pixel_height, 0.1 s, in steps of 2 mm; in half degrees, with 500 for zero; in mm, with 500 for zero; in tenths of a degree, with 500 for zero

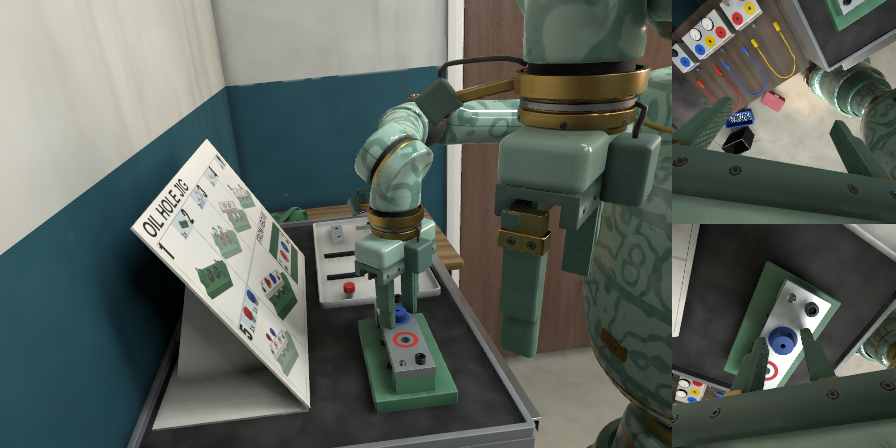R 54 360 537, -1 100 0, 71 0 70, 37. L 138 184 285, -1 100 0, 65 0 76, 110. Base. Camera 1388, -3 39 92, 100 9 0

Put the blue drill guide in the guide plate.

R397308516500501500500 L551291602 B500500500
